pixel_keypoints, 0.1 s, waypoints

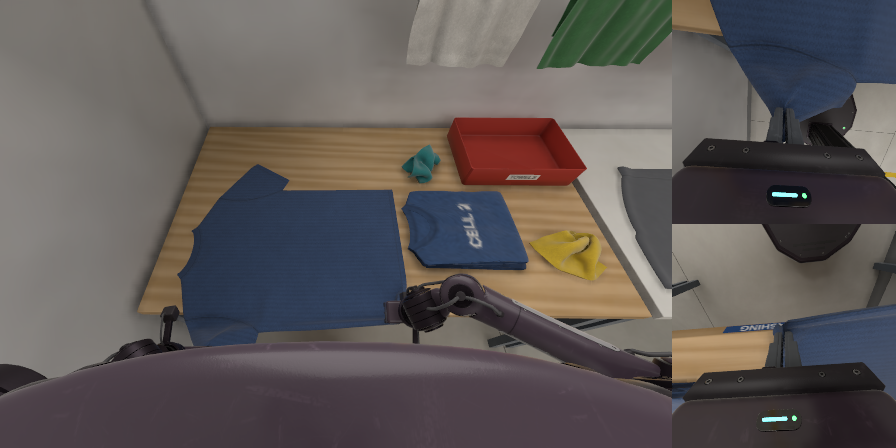R 170 240 701, 0 37 93, -100 0 0, 3. L -318 309 625, 1 37 93, 100 -2 0, 4. Base. Head 0 58. Camera 765, 0 -53 -85

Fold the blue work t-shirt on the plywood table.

R576629499566633499560633499 L336703499368693499361694499 B500500500 E502499
